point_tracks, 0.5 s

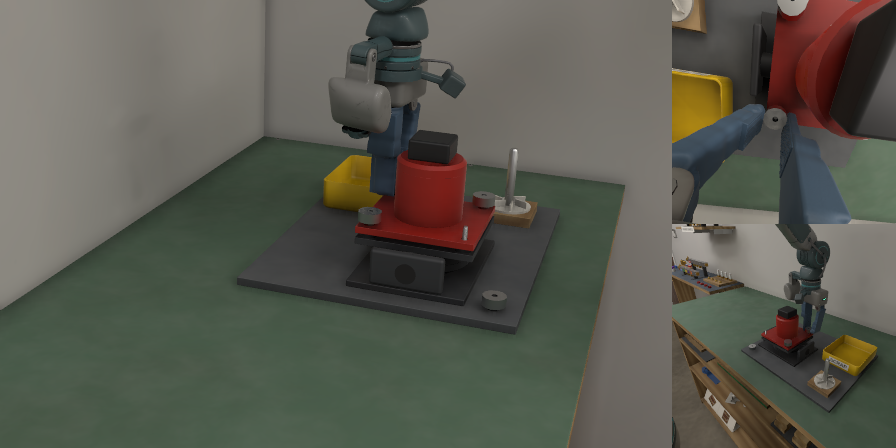R 60 -49 1242, -5 93 36, -44 30 -85, 25. Camera 488, 4 -93 -36
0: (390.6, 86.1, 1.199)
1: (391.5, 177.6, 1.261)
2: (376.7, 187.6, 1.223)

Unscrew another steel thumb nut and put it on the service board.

0: (387.6, 85.8, 1.201)
1: (397.6, 177.0, 1.265)
2: (365.8, 187.3, 1.223)
